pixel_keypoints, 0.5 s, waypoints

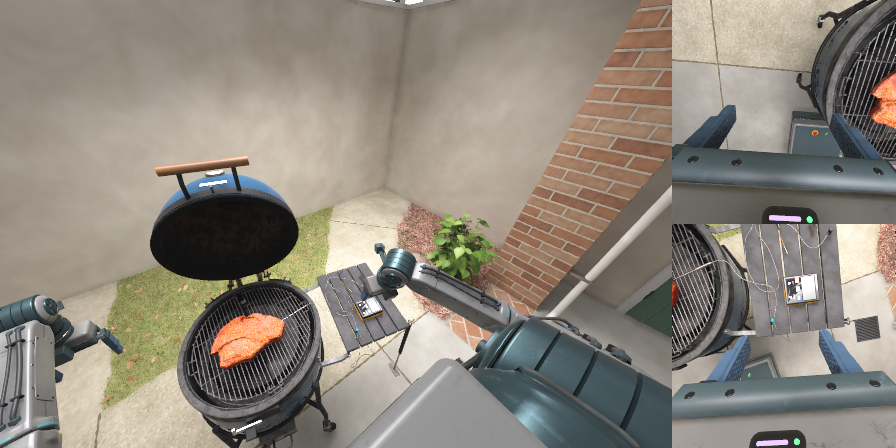R 129 220 713, -11 56 82, 94 -20 26, 80. L -649 363 589, 0 82 58, 83 -33 46, 110. Camera 881, 0 -81 -58

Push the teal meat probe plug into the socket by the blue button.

R538585469513604487543595479 L221669499285683500219728499
